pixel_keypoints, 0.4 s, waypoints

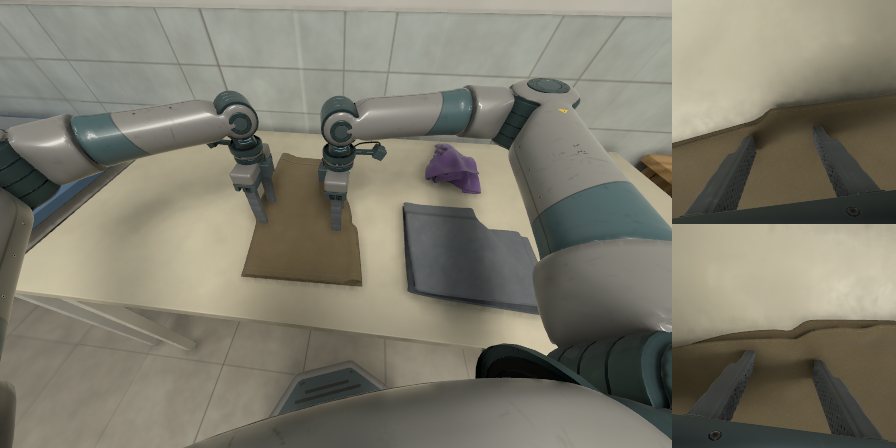R 6 -25 617, 0 64 77, -12 76 -64, 70. L -194 -44 632, 0 64 77, 11 -76 64, 70. Base. Head -12 50. Camera 1304, 0 -64 -77

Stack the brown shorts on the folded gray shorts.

R502438513 L420428513 B500500500
